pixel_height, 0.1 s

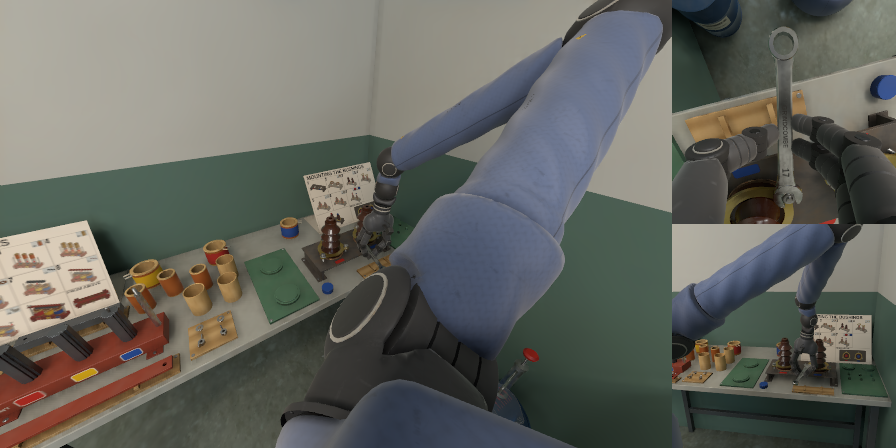R 137 554 676, -11 99 -3, -96 -11 -26, 11, tips 0 -16 176, 15 16 177, -15 19 177. Base. Head -68 32. Camera 643, 0 53 85, 100 0 0

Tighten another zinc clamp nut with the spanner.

R371251090500500500489t500527486i500479491m500481492 B500500500 E501500
